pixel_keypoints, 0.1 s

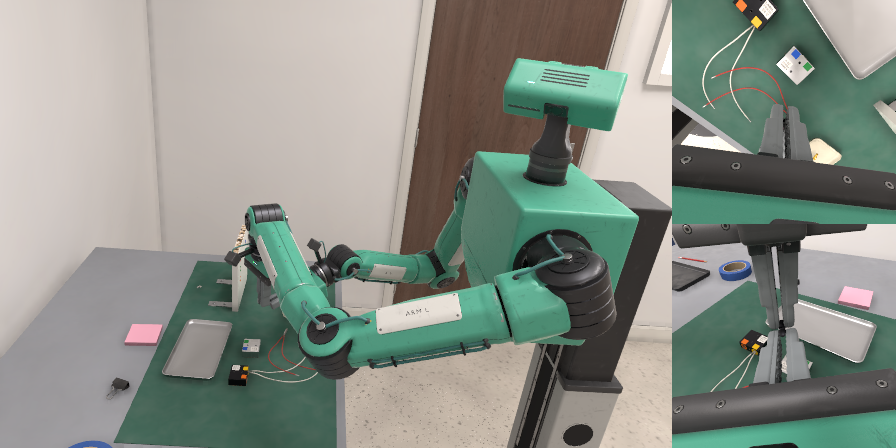R -150 187 1317, -82 44 -36, -56 -48 68, 6. L -171 180 1295, -8 90 42, -59 -38 71, 4. Base. Camera 872, 8 -90 -42

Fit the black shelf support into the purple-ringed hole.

R479579500439618502436611498 L428545500421603510434621489 B500500500
